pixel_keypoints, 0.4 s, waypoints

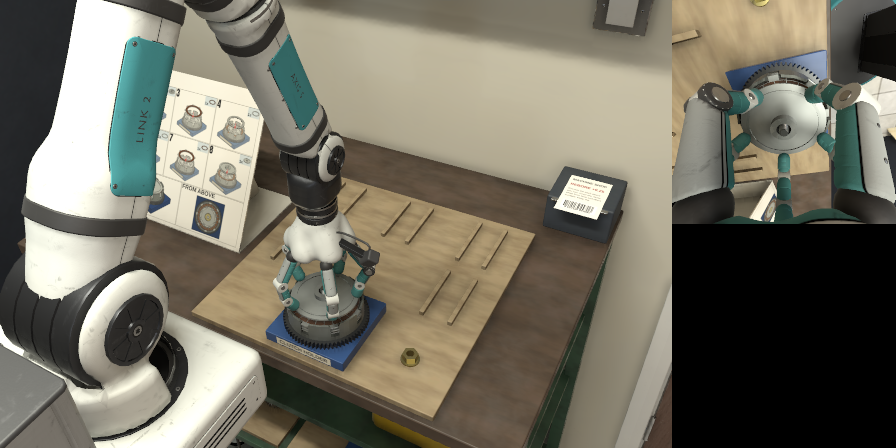R -19 101 1071, 5 78 63, -99 -3 12, 88, tips 0 -50 146, 49 -18 146, 31 42 147, -31 43 147, -51 -17 147. Base. Camera 845, -5 -78 -63

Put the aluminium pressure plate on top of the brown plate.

R482514506517603506458599506t500514497i477509494m485480494r515480494l524508494 B500500500
